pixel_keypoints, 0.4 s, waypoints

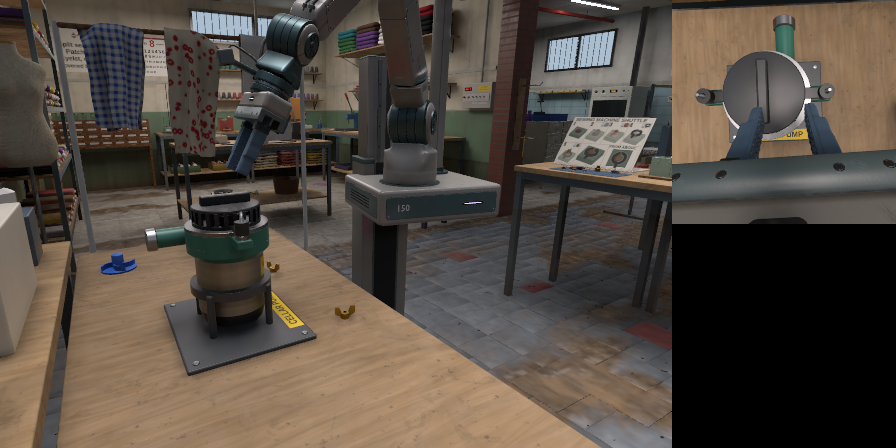R -160 -97 688, -40 92 2, -52 -25 82, 40. Base. Camera 355, -1 -96 -27

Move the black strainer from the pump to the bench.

R430296454402401445391396451 B500500500
